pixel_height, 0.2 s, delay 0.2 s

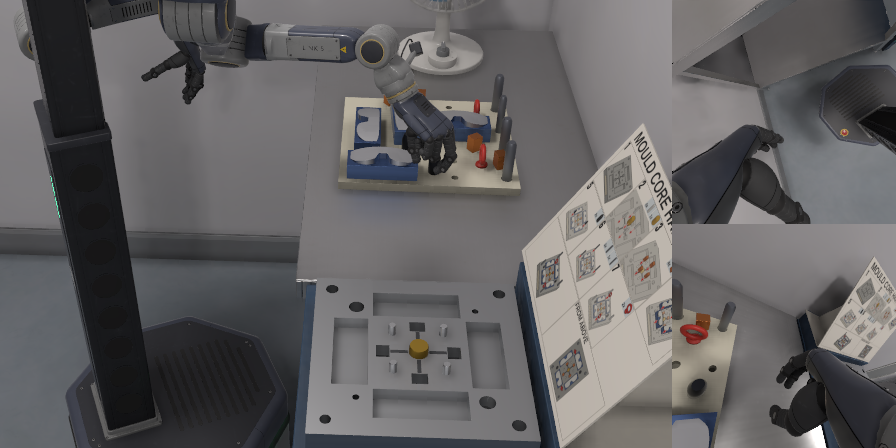R 182 968 1426, -2 100 -1, 85 1 -52, 31, tips 15 24 124, 24 70 125, 7 70 125, -10 40 66, -21 39 59. L -355 1024 1783, -67 73 -13, -65 -66 -37, 96, tips 15 12 123, 21 -106 124, 4 -106 125, -13 -107 122, -28 -104 102. Base. Camera 1087, 1 62 79, 100 -1 0

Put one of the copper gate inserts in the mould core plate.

R429130118501486499499t500500500i500500500m500500500r500500500l500500500 L167087063500500500500 B500500500
